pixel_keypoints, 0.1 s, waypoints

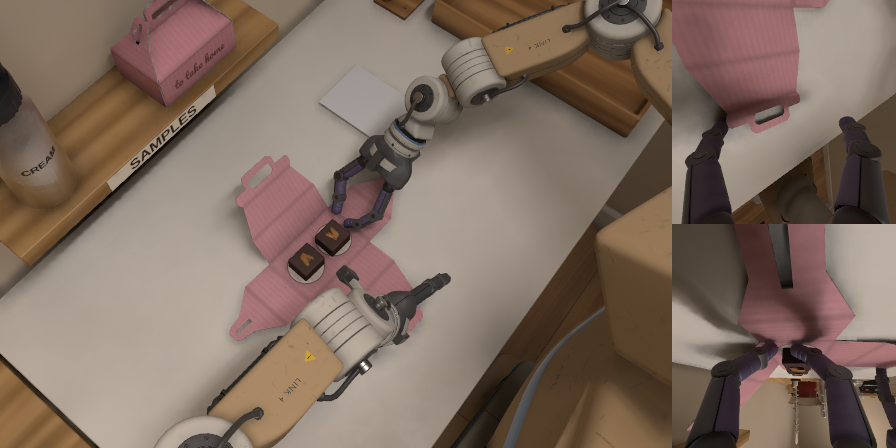R 14 -17 1107, -55 69 48, 61 72 -33, 14, tips 0 -15 146, 0 15 147. L 103 131 996, 34 6 94, 68 -70 -20, 126, tips 0 74 146, 0 -75 146. Base. Camera 1003, 2 -44 -90

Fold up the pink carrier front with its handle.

R551405504500473505517500503t500498501i500506503 L529670491599587466535683500t500500500i500502501 B500500500
